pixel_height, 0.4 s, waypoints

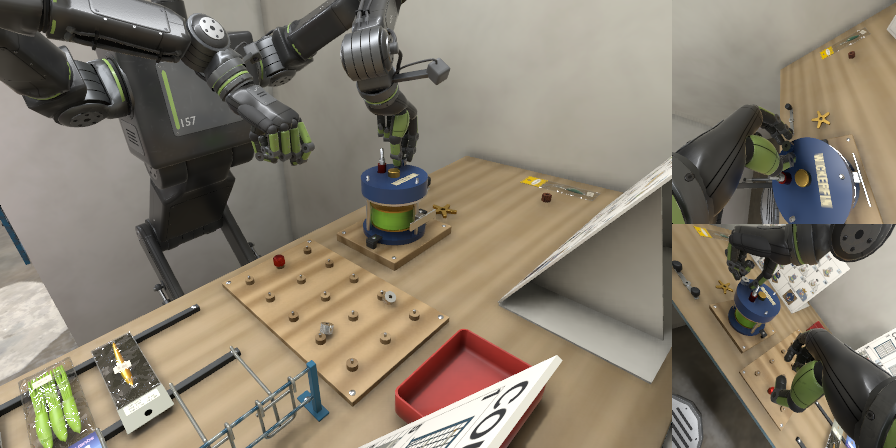R -104 234 623, 0 100 1, 92 0 -40, 13, tips 18 27 106, 18 67 108, 6 43 74, -10 40 66, -22 39 60. L 107 260 700, 1 100 1, -48 1 -88, 20, tips 15 -29 125, 24 -64 125, 6 -64 125, -10 -40 66, -22 -39 60. Base. Camera 408, -3 49 87, 100 7 0

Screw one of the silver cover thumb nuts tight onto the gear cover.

R283166173500499500501t500499500i500501500m500500500r500500500l500500499 L400157148500519500488t500494500i499505500m500505500r500500500l500500500 B500500500
